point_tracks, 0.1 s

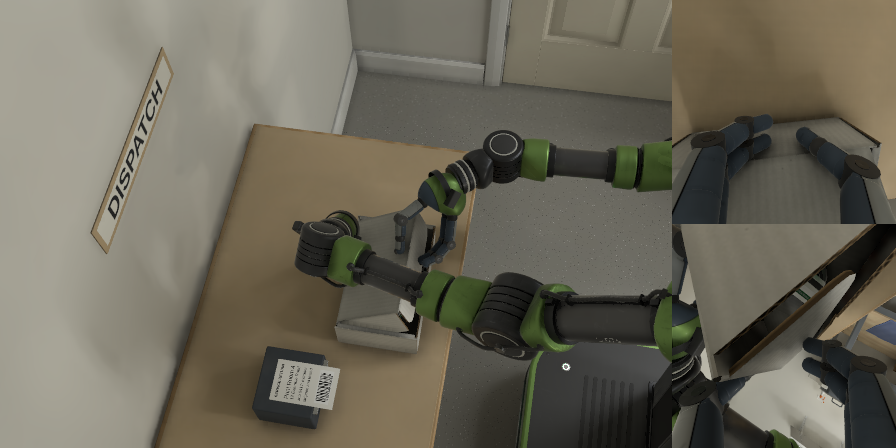R 140 51 1575, -45 89 10, 85 38 37, 38, tips 0 -28 145, 12 28 147, -12 26 147. L 12 68 1672, 6 39 92, 36 -87 35, 24, tips 0 21 145, 12 -20 147, -12 -20 147. Base. Camera 2437, -9 -47 -88
0: (443.7, 191.6, 1.563)
1: (399.8, 245.1, 1.565)
2: (425.9, 257.1, 1.586)
3: (0.000, -0.028, 0.145)
4: (0.012, 0.028, 0.147)
5: (-0.012, 0.026, 0.147)
10: (337.7, 234.7, 1.562)
11: (345.7, 248.5, 1.680)
12: (337.3, 269.0, 1.665)
13: (0.000, 0.021, 0.145)
14: (0.012, -0.020, 0.147)
15: (-0.012, -0.020, 0.147)
base: (0.000, 0.000, 0.000)

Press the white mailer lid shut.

0: (448.1, 198.7, 1.584)
1: (405.4, 251.9, 1.587)
2: (430.5, 263.1, 1.608)
3: (0.000, -0.027, 0.145)
4: (0.012, 0.026, 0.147)
5: (-0.012, 0.027, 0.147)
10: (337.9, 234.8, 1.562)
11: (345.9, 248.6, 1.680)
12: (337.5, 269.1, 1.665)
13: (0.000, 0.022, 0.145)
14: (0.012, -0.019, 0.147)
15: (-0.012, -0.019, 0.147)
